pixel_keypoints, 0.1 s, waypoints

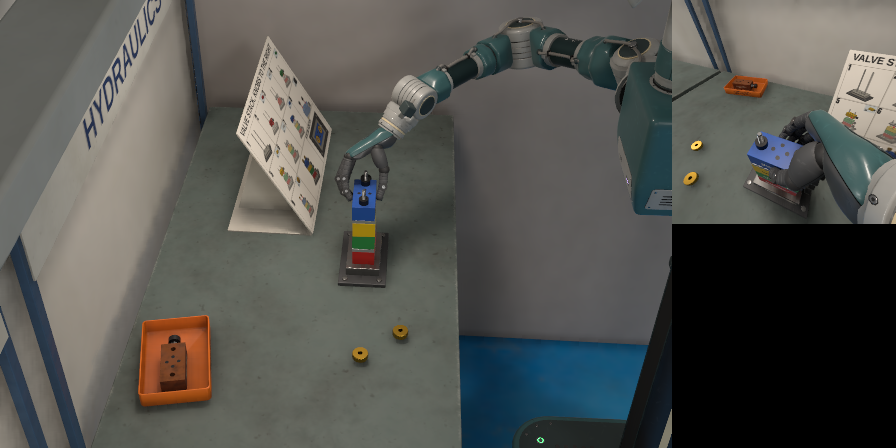R 57 -61 1892, 1 100 9, -100 1 3, 45, tips 14 16 125, 22 76 126, 4 76 126, -13 75 122, -28 88 110. Base. Camera 1334, -1 -77 -64

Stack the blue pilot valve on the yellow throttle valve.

R526366500545454500510454500t500499500i500502500m500502500r500502500l500502499 B501500500
